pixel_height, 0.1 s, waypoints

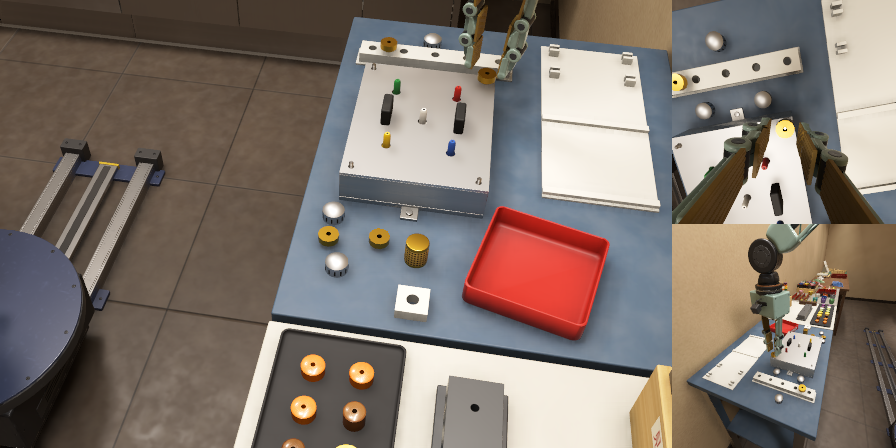R 235 683 956, -2 100 1, 88 2 -48, 38. Camera 782, 1 74 67, 100 -1 0

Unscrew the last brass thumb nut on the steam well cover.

R487065078499507498500
